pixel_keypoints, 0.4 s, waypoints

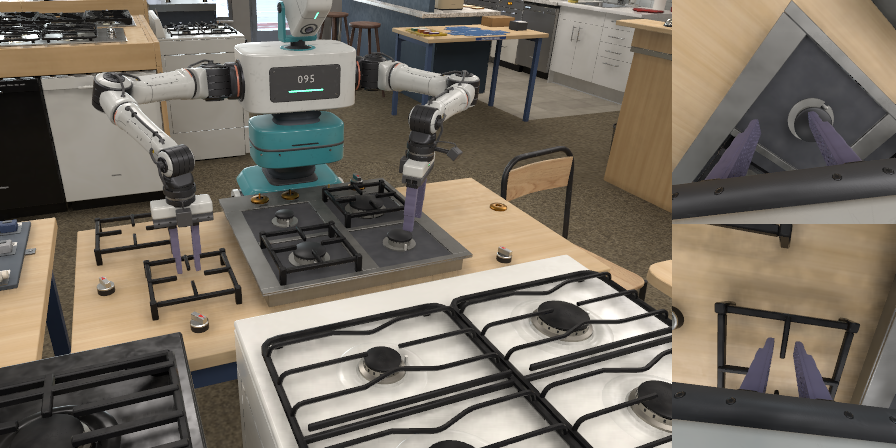R -344 97 1337, -2 89 45, 94 -14 32, 30. L 193 -12 1447, -5 89 46, -37 41 -83, 73. Base. Camera 1529, 2 -89 -45

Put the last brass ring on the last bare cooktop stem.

R347492500349561504357559496 L580426500 B500500500
